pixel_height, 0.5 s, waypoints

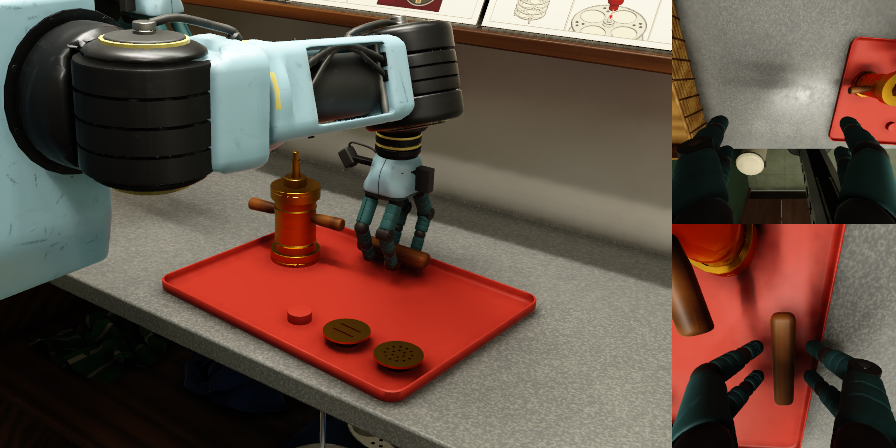R 86 468 1056, 0 100 0, 60 0 80, 43, tips 19 -29 131, 19 30 131, -19 30 131, -19 -31 131. L -250 268 1194, 0 100 0, 79 0 -62, 112, tips 19 66 131, 19 -66 131, -19 -66 131, -19 66 131. Camera 502, 1 38 92, 100 -2 0

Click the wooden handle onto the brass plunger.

R392247034500500500483t500509500i500491500m500492500r500509500 L155073234500500500500
